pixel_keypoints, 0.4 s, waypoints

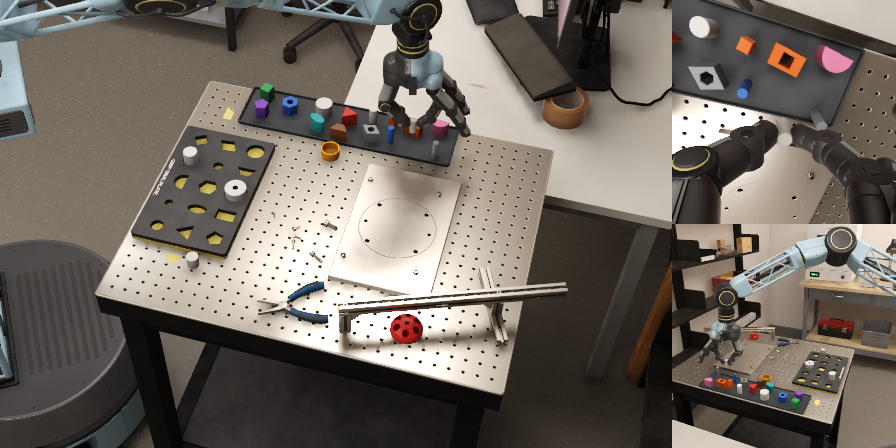R 152 -207 2015, 6 65 76, 100 0 -8, 9, tips 0 -17 176, 30 100 174, 0 15 178, -30 100 174. Base. Camera 2383, 1 -64 -76

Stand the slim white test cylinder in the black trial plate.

R524289488520358489531358490t500507497i500498501m500487495r500498501 B500500500
